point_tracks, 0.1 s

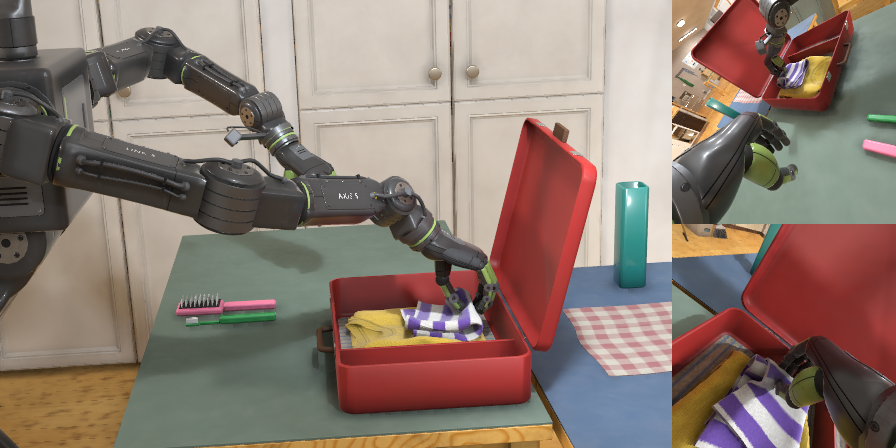R 210 130 1713, 13 95 29, 99 -16 6, 12, tips 16 39 122, 21 65 124, 4 66 124, -13 65 121, -27 67 109. L -46 -13 1963, 12 95 27, -77 -8 64, 30, tips 15 -24 124, 21 -69 125, 4 -70 125, -12 -70 122, -28 -72 109. Base. Camera 672, -5 -96 -28
0: (457.4, 233.0, 1.678)
1: (454.9, 304.6, 1.712)
2: (474.3, 301.4, 1.714)
3: (0.016, 0.039, 0.122)
4: (0.021, 0.065, 0.124)
5: (0.004, 0.066, 0.124)
6: (-0.013, 0.065, 0.121)
7: (-0.027, 0.067, 0.109)
10: (301.5, 153.2, 1.931)
11: (300.0, 215.0, 1.979)
12: (320.4, 217.0, 1.947)
13: (0.015, -0.024, 0.124)
14: (0.021, -0.069, 0.125)
15: (0.004, -0.070, 0.125)
16: (-0.012, -0.070, 0.122)
17: (-0.028, -0.072, 0.109)
base: (0.000, 0.000, 0.000)

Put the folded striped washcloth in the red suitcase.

0: (456.6, 228.6, 1.676)
1: (453.7, 300.5, 1.709)
2: (475.1, 296.8, 1.712)
3: (0.015, 0.035, 0.124)
4: (0.021, 0.065, 0.125)
5: (0.004, 0.065, 0.125)
6: (-0.013, 0.063, 0.121)
7: (-0.027, 0.065, 0.109)
10: (301.5, 153.2, 1.931)
11: (300.0, 215.0, 1.979)
12: (320.4, 217.1, 1.947)
14: (0.021, -0.070, 0.125)
15: (0.004, -0.070, 0.126)
16: (-0.012, -0.070, 0.121)
17: (-0.027, -0.072, 0.109)
